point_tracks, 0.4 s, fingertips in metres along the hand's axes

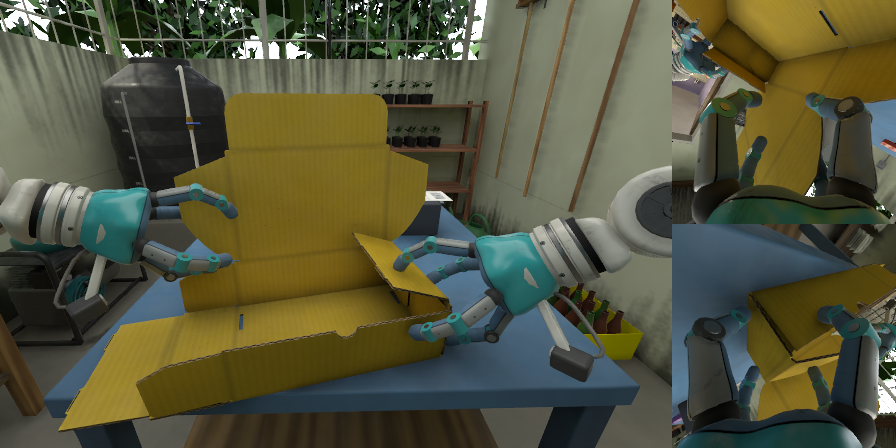R 108 90 350, -72 45 53, -57 -82 -6, 92, tips 0 -53 123, 53 0 123, 0 52 123, -53 0 123. L -145 20 367, 82 20 53, -42 85 32, 64, tips 0 39 123, 39 0 124, 0 -39 123, -38 0 123. Base. Head 0 22. Camera 277, 0 -93 -38
0: (537.7, 260.4, 0.286)
1: (453.2, 338.3, 0.353)
2: (400.9, 261.3, 0.346)
3 thumb: (0.000, -0.053, 0.123)
4 index: (0.053, 0.000, 0.123)
5 middle: (0.000, 0.052, 0.123)
6 ring: (-0.053, 0.000, 0.123)
10: (93.9, 218.5, 0.303)
11: (206.9, 266.6, 0.380)
12: (226.7, 209.4, 0.353)
13 thumb: (0.000, 0.039, 0.123)
14 index: (0.039, 0.000, 0.124)
15 middle: (0.000, -0.039, 0.123)
16 ring: (-0.038, 0.000, 0.123)
base: (0.000, 0.000, 0.000)
head: (0.001, 0.385)

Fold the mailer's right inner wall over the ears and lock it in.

0: (526.3, 253.6, 0.290)
1: (449.1, 334.4, 0.353)
2: (397.5, 268.4, 0.351)
3 thumb: (0.000, -0.041, 0.123)
4 index: (0.052, 0.000, 0.124)
5 middle: (0.000, 0.051, 0.123)
6 ring: (-0.040, 0.000, 0.123)
10: (94.1, 218.5, 0.303)
11: (207.0, 266.7, 0.380)
12: (226.9, 209.3, 0.353)
13 thumb: (0.000, 0.040, 0.123)
16 ring: (-0.038, 0.000, 0.124)
head: (-0.002, 0.386)
